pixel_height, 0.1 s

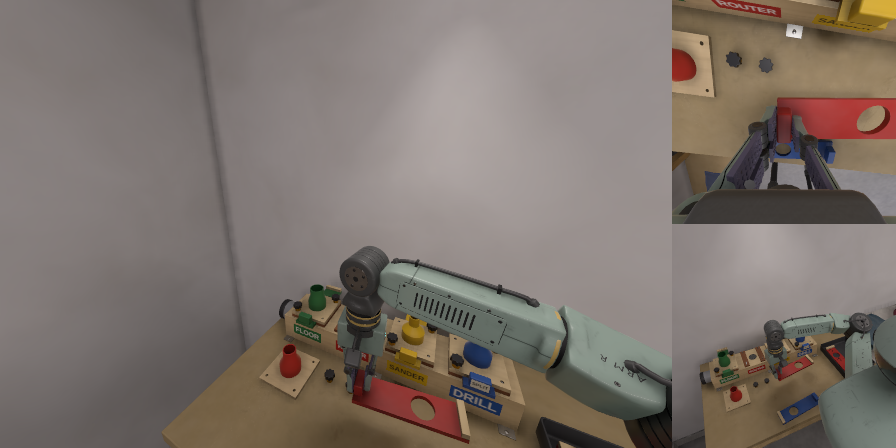R 49 433 344, 0 100 0, 95 0 -32, 17. Base. Camera 571, 0 29 96, 100 0 0

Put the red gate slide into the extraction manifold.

R358352184500480499494 B500500500
